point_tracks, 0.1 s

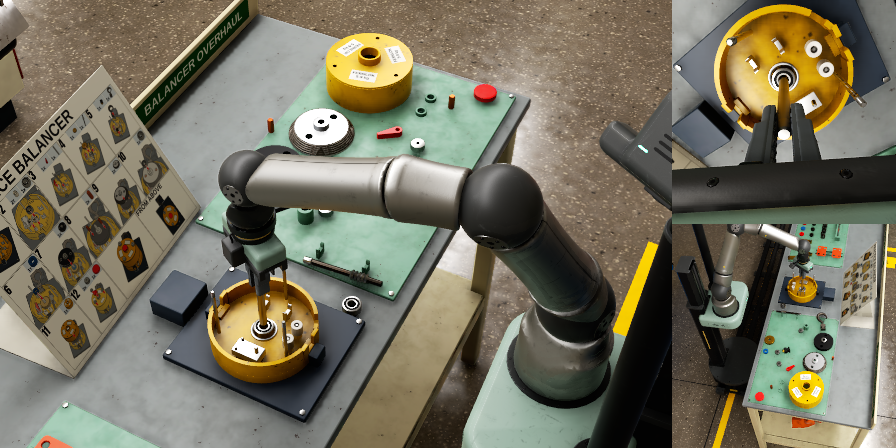R -117 89 1483, 1 68 74, 54 62 -57, 12. Camera 2236, -1 -67 -74
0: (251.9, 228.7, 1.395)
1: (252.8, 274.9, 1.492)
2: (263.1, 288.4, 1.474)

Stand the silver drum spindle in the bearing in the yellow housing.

0: (252.4, 232.9, 1.401)
1: (255.0, 280.9, 1.496)
2: (261.6, 289.7, 1.484)
